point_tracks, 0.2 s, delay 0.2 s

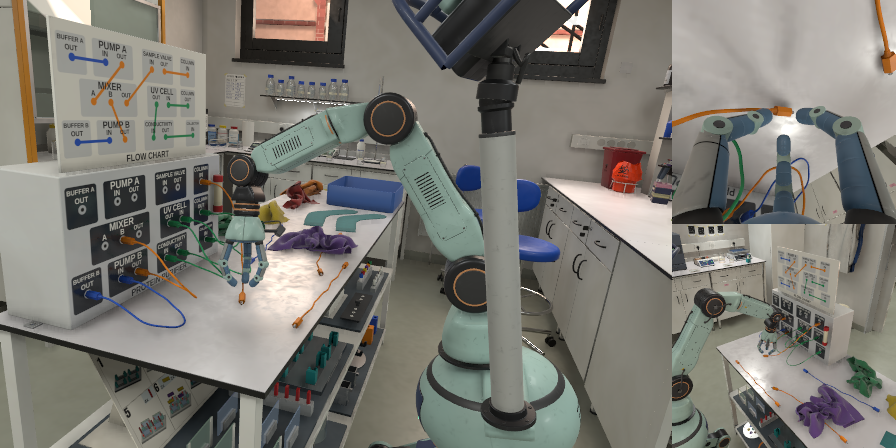R -214 130 1022, -5 100 4, 8 4 -100, 32, tips 0 -24 146, 21 12 146, -21 12 146. Base. Camera 455, 8 -96 -25
0: (245.1, 227.4, 1.018)
1: (244.4, 276.9, 1.048)
2: (241.6, 280.7, 0.996)
3: (0.000, -0.024, 0.146)
4: (0.021, 0.012, 0.146)
5: (-0.021, 0.012, 0.146)
base: (0.000, 0.000, 0.000)

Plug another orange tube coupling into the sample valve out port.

0: (244.5, 227.4, 1.018)
1: (243.5, 276.8, 1.049)
2: (240.7, 280.7, 0.997)
